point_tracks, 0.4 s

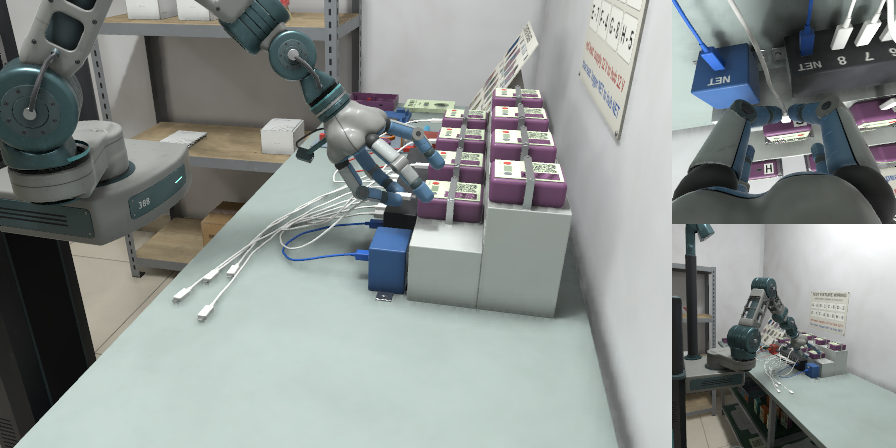R 102 -53 919, 64 74 23, 72 -67 16, 70, tips 0 -15 157, 20 0 156, 0 74 160, -80 0 160. Base. Camera 1276, -1 -90 -44
0: (351.9, 130.1, 0.891)
1: (379.6, 208.5, 0.912)
2: (420.2, 170.3, 0.926)
3: (0.000, -0.015, 0.157)
4: (0.020, 0.000, 0.156)
5: (0.000, 0.074, 0.160)
6: (-0.080, 0.000, 0.160)
base: (0.000, 0.000, 0.000)

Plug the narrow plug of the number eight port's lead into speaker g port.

0: (354.9, 130.1, 0.894)
1: (385.5, 205.8, 0.911)
2: (419.3, 174.8, 0.925)
3: (0.000, 0.001, 0.148)
4: (-0.010, 0.000, 0.137)
5: (0.000, 0.073, 0.161)
6: (-0.081, 0.000, 0.160)
